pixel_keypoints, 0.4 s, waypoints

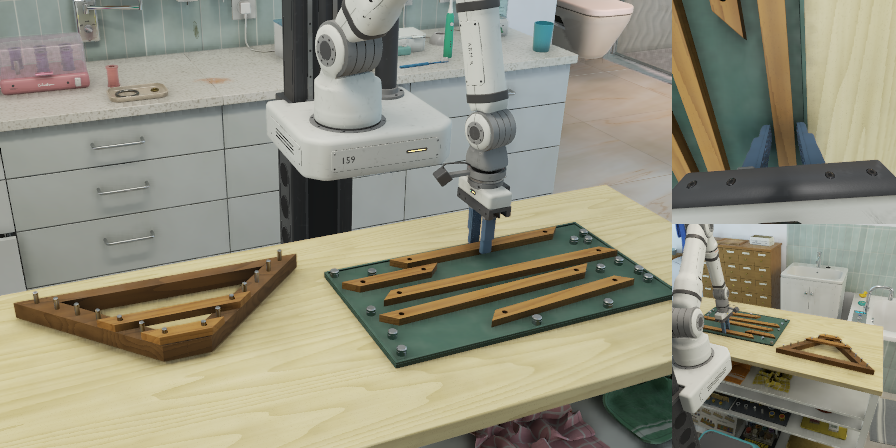R 268 33 1538, -1 89 45, -38 -42 83, 31. Base. Camera 746, 1 -89 -45

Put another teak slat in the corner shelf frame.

R647441502649538502635520502
